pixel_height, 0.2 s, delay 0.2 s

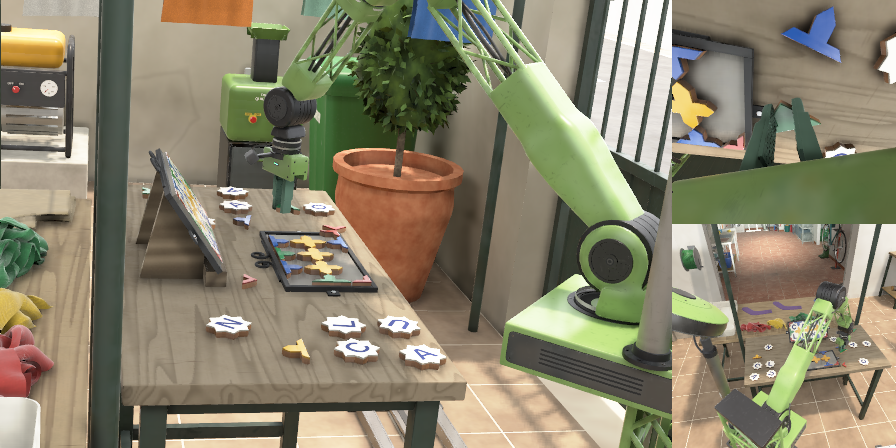R -62 658 2218, 0 100 0, -60 0 80, 21. Base. Camera 699, 3 29 96, 100 -9 0

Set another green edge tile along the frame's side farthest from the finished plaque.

R303216056500519500488
